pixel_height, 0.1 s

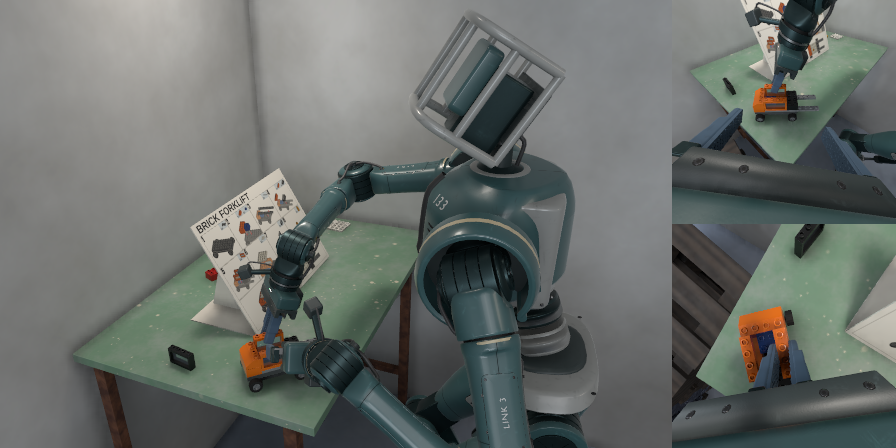R -164 719 980, -32 94 -12, -36 0 93, 15. L -75 631 810, -30 49 82, 95 20 23, 110. Base. Camera 802, -1 43 90, 100 3 0

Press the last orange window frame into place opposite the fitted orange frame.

R267334083500500500485 L302350172 B500500500
